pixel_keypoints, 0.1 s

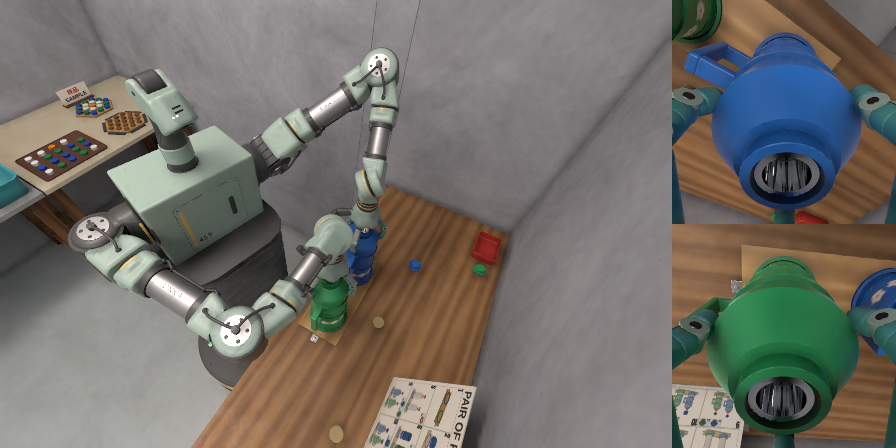R -16 172 881, -4 63 78, 81 -44 39, 104, tips 0 -61 147, 54 28 146, -51 30 146. L 83 40 991, -4 63 78, -55 -66 51, 104, tips 0 62 147, 50 -29 147, -53 -29 147. Base. Camera 1025, 4 -63 -78

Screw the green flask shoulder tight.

R495557509478604511509576504t500520500i467484496m531482496 L528483507514501504534536510t500480500i471517496m532518496 B500500500
